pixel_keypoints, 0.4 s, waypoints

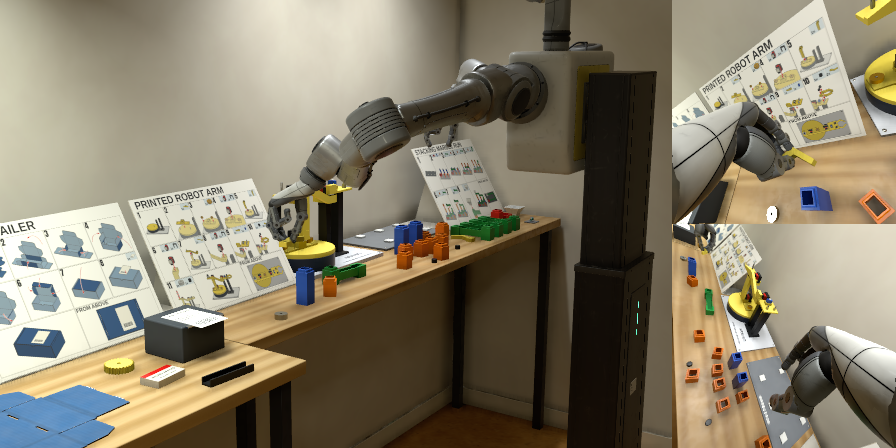R 311 -246 2668, 0 98 19, -100 2 -8, 26, tips 14 21 134, 17 80 135, 7 47 80, -11 44 71. L -113 31 2121, 0 98 20, 97 5 -22, 6, tips 17 -41 134, 25 -63 135, 6 -62 135, -11 -47 60. Base. Camera 604, 0 -98 -20

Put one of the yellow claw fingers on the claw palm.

R602317500608377500595377500t500499500i500500500m500501500r500501500 L467396554470467554463467553t502471487i497516493m500515492r500501500 B500500500
